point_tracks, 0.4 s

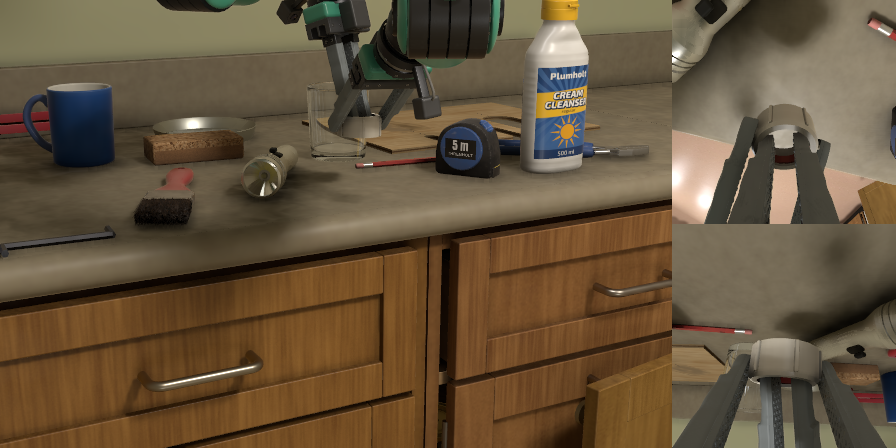R 30 -132 1268, -31 45 84, -92 8 -38, 54. L 26 -143 1267, 22 97 5, 63 -18 76, 15. Base. Camera 1349, 0 -96 -27
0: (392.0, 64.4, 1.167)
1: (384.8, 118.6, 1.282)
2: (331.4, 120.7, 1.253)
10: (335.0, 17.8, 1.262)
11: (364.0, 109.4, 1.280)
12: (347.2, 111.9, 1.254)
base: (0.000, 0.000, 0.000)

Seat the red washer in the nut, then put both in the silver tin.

0: (392.1, 64.3, 1.167)
1: (381.3, 118.6, 1.280)
2: (335.1, 120.4, 1.256)
10: (335.0, 17.8, 1.262)
11: (364.6, 109.3, 1.282)
12: (346.4, 112.0, 1.253)
base: (0.018, 0.033, 0.036)
